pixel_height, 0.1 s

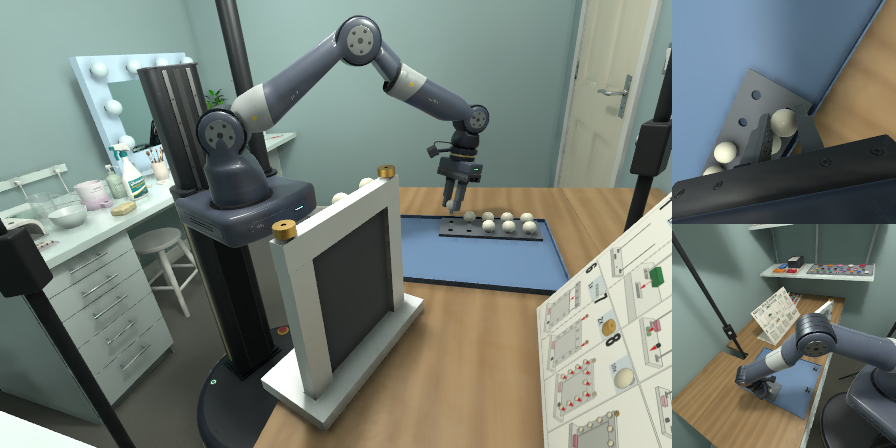R 269 389 871, -22 97 -11, -43 1 90, 28. Base. Camera 454, -5 43 90, 99 12 0

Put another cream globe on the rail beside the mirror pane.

R449191104500498493473 B500500500
